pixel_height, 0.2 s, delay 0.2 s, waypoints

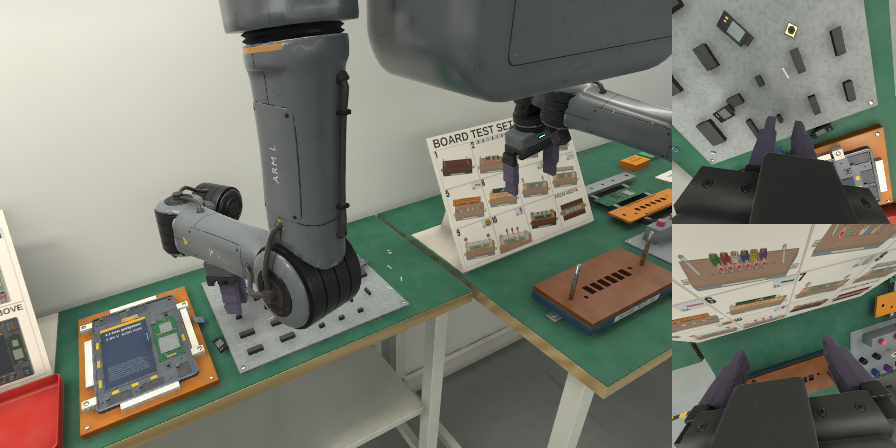R 393 413 881, 18 98 10, 89 -20 42, 94. L -221 542 671, 0 100 0, -13 0 -99, 22. Base. Camera 587, -3 49 87, 100 6 0

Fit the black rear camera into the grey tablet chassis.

R530177175500501500500 L284301042500516500500 B501500500
